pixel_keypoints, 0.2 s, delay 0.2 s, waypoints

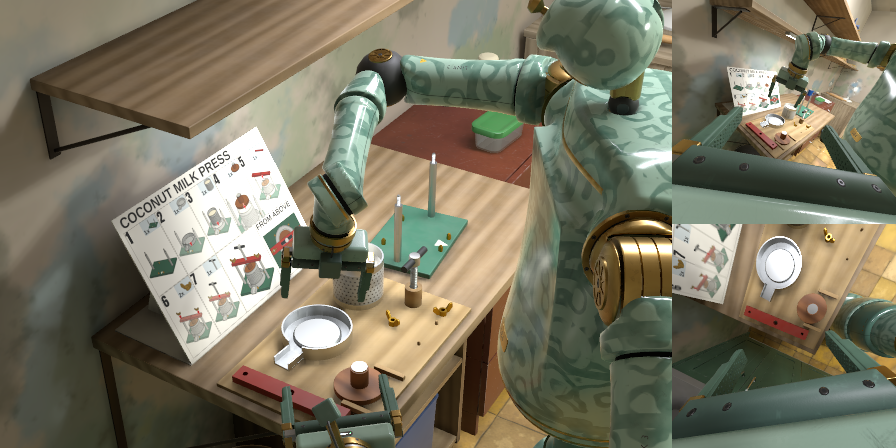R -20 106 1540, -11 71 70, 99 6 9, 110. L 0 209 1211, -11 -48 87, 99 -12 6, 110. Base. Camera 1175, -2 -84 -54

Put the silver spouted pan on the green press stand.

R478531534445602538506608531 L510846499 B500500500
